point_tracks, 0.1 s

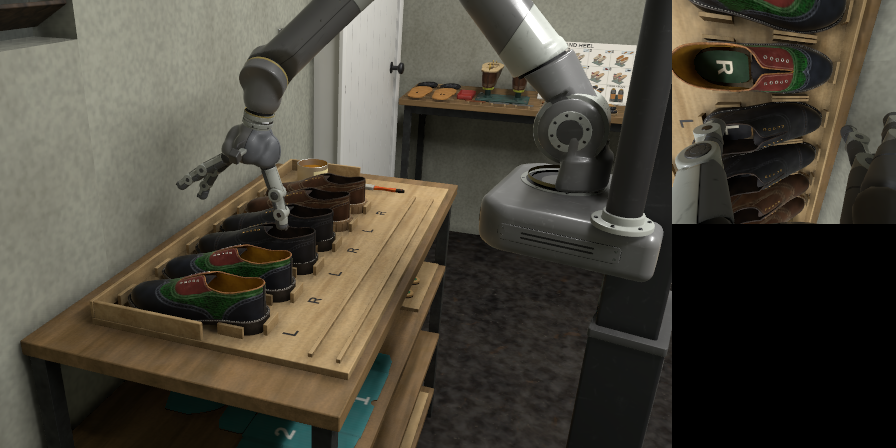R -193 -40 1324, -23 87 44, -92 -34 19, 152, tips 0 -93 176, 30 124 157, 0 90 178, -30 125 157. Base. Camera 641, 2 -92 -39
0: (251.2, 150.3, 1.271)
1: (278.9, 218.1, 1.307)
2: (204.3, 189.9, 1.341)
3: (0.000, -0.093, 0.176)
4: (0.030, 0.124, 0.157)
5: (0.000, 0.090, 0.178)
6: (-0.030, 0.125, 0.157)
base: (0.000, 0.000, 0.000)

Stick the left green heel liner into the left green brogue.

0: (256.8, 157.3, 1.317)
1: (287.4, 221.4, 1.348)
2: (214.5, 198.6, 1.388)
6: (-0.030, 0.124, 0.157)
